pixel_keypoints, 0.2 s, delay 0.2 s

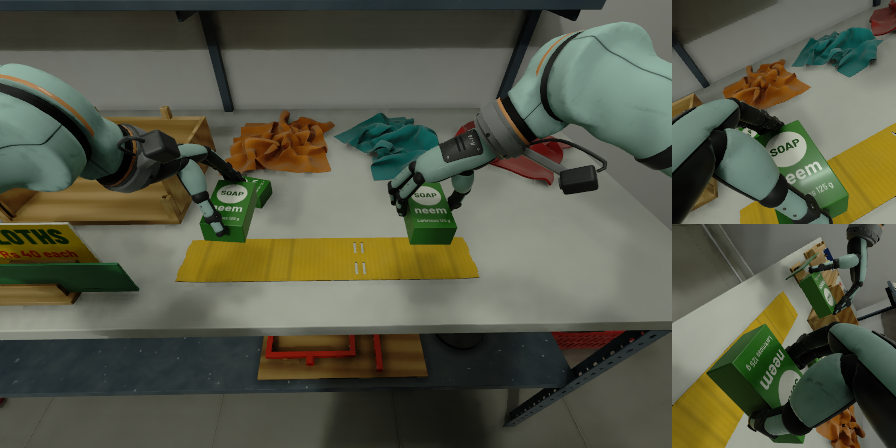R 117 -22 410, -4 57 82, -100 -2 -3, 47, tips 13 8 105, 18 67 105, 4 67 105. L -142 -30 408, 44 64 64, 1 70 -71, 81, tips 13 11 103, 18 -88 105, 3 -87 106. Base. Head 0 26. Camera 404, 0 -71 -70

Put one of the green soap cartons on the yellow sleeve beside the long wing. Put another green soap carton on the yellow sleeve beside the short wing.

R571415658570501623535500623t500520497i500489499m499492499 L397407633451531622456467589t500479504i499510503m501510500 B500500500
